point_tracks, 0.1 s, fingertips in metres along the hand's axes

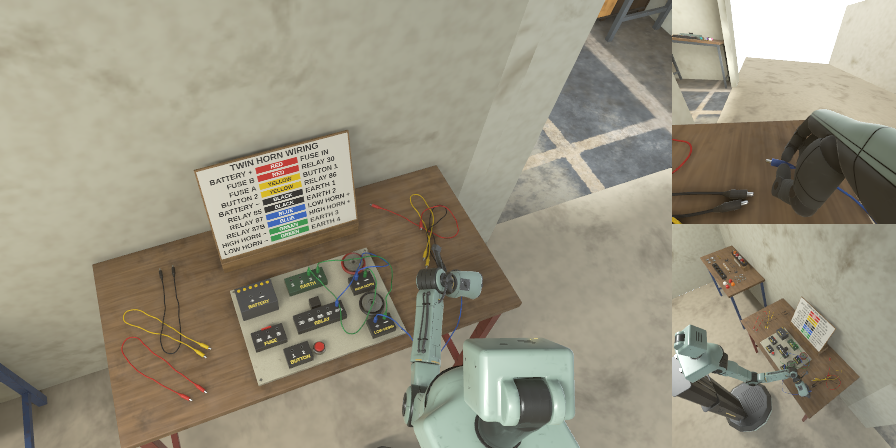R 399 178 1744, 3 11 99, 99 12 -5, 0, tips 23 43 128, 25 67 130, 8 53 80, -13 50 71. Base. Camera 1574, 3 -56 -83
0: (467.8, 278.4, 1.625)
1: (456.8, 278.4, 1.744)
2: (463.1, 279.1, 1.743)
3 thumb: (0.023, 0.043, 0.128)
4 index: (0.025, 0.067, 0.130)
5 middle: (0.008, 0.053, 0.080)
6 ring: (-0.013, 0.050, 0.071)
base: (0.000, 0.000, 0.000)

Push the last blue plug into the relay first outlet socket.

0: (466.9, 276.9, 1.623)
1: (455.6, 277.2, 1.742)
2: (461.9, 277.9, 1.741)
3 thumb: (0.023, 0.047, 0.126)
4 index: (0.026, 0.064, 0.129)
